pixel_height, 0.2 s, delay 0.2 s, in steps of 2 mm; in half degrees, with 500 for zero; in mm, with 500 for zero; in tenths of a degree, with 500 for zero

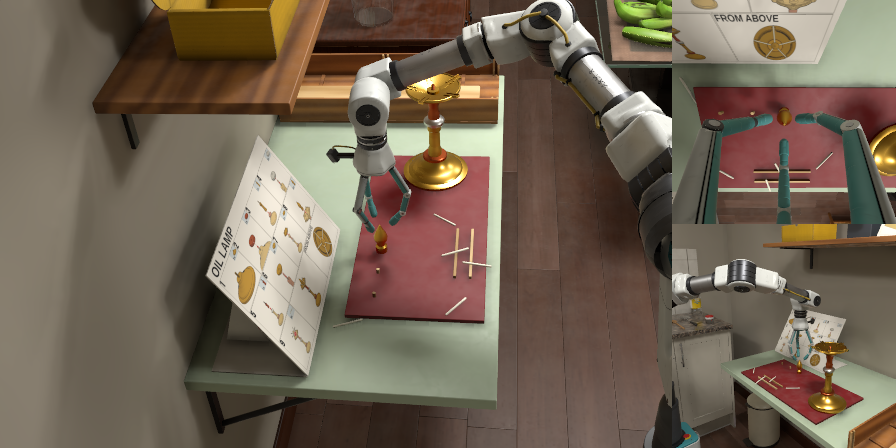R -27 1217 1418, 0 100 0, 62 0 78, 40, tips 0 -27 200, 23 13 199, -23 13 199. Base. Camera 2134, -6 65 76, 100 10 0

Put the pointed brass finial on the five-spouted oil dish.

R379231442500500500501t500500500i500500500m500500500 B500500500
